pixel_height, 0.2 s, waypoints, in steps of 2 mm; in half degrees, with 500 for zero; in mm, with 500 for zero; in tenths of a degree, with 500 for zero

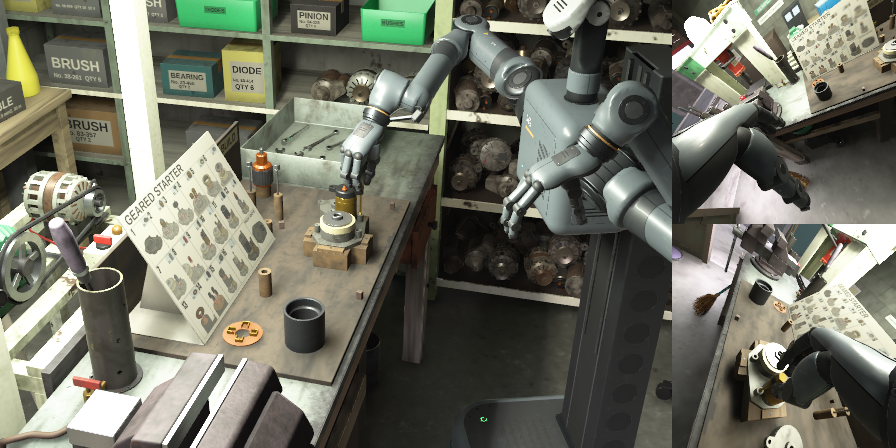R 53 882 1744, -3 100 -3, -68 -4 -73, 20, tips 17 29 123, 25 65 124, 6 65 124, -13 40 65. L 330 672 1193, 0 100 -1, 100 0 8, 96, tips 17 13 122, 29 -106 123, 6 -107 125, -18 -107 121. Base. Camera 1848, 0 49 87, 100 1 0

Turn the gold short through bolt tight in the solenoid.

R361181483500498500499t500500500i500500500m500500500r500500502
